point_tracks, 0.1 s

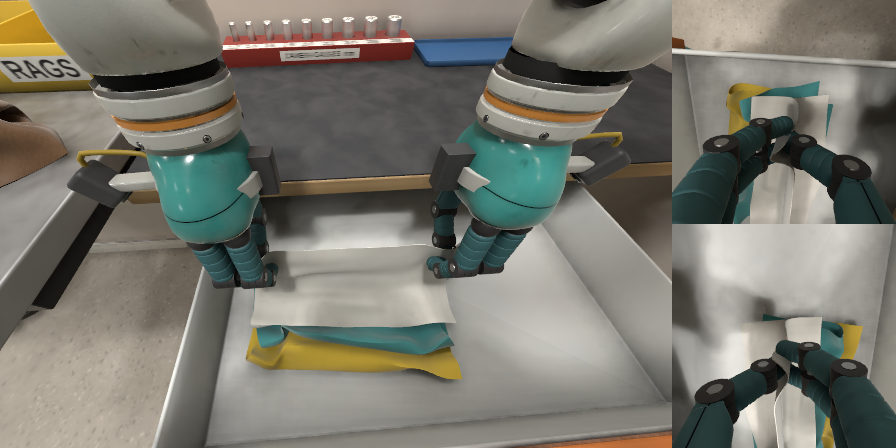R 121 36 248, 2 67 74, 7 74 -67, 0, tips 0 -2 144, 12 2 146, -12 4 146. L -82 45 238, 1 67 74, -8 -74 67, 0, tips 0 3 145, 12 -1 146, -12 -2 145. Base. Head -4 56. Camera 1030, 0 -56 -83
0: (501.2, 160.3, 0.159)
1: (440.4, 248.1, 0.255)
2: (447.5, 263.2, 0.242)
3: (0.000, -0.002, 0.144)
4: (0.012, 0.002, 0.146)
5: (-0.012, 0.004, 0.146)
10: (210.9, 169.1, 0.150)
11: (259.6, 257.4, 0.245)
12: (256.8, 273.6, 0.231)
13: (0.000, 0.003, 0.145)
14: (0.012, -0.001, 0.146)
15: (-0.012, -0.002, 0.145)
base: (0.000, 0.000, 0.000)
head: (-0.072, 0.978)

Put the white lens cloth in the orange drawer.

0: (491.8, 170.5, 0.169)
1: (435.6, 248.3, 0.267)
2: (441.9, 263.0, 0.254)
3: (0.000, 0.028, 0.122)
4: (0.012, -0.024, 0.130)
5: (-0.012, -0.022, 0.130)
10: (218.6, 179.6, 0.160)
11: (263.2, 257.1, 0.258)
12: (260.8, 272.7, 0.245)
13: (0.000, -0.029, 0.122)
14: (0.012, 0.025, 0.129)
15: (-0.012, 0.021, 0.131)
